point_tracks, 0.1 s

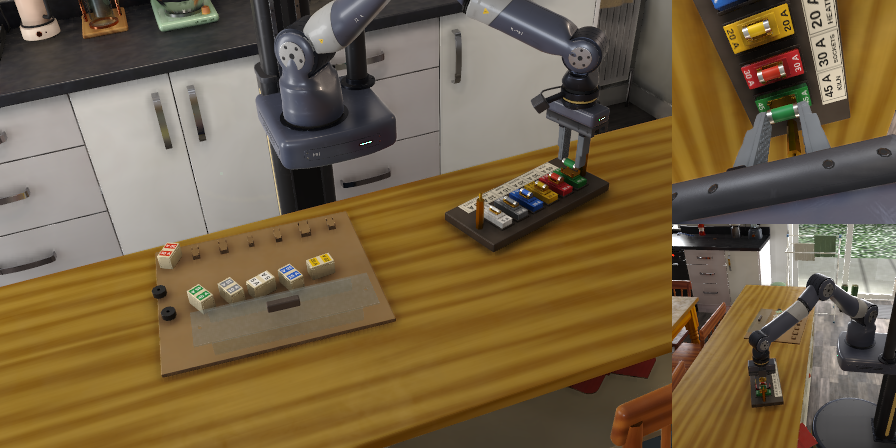R 470 -134 1388, 9 81 58, -55 -45 71, 31. Base. Camera 823, -9 -81 -58
0: (577.7, 101.2, 1.318)
1: (581.2, 160.9, 1.370)
2: (561.0, 151.1, 1.406)
base: (0.000, 0.000, 0.000)

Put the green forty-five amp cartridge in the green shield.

0: (576.8, 104.4, 1.323)
1: (574.4, 160.9, 1.385)
2: (566.5, 157.1, 1.399)
